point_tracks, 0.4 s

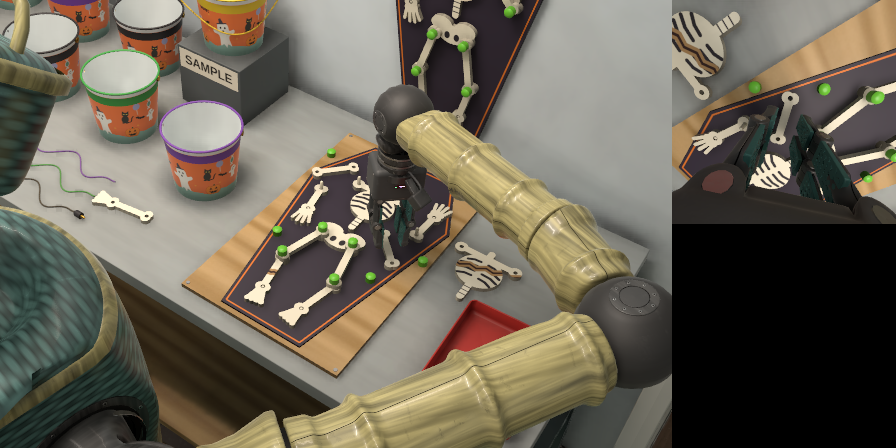R 86 7 1416, -5 71 70, -99 9 -15, 28. Camera 1057, 5 -71 -70
0: (395.3, 172.0, 1.332)
1: (402.7, 226.3, 1.420)
2: (373.8, 228.9, 1.413)

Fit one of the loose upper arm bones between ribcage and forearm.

0: (394.6, 181.1, 1.341)
1: (401.8, 234.3, 1.430)
2: (373.3, 237.2, 1.422)
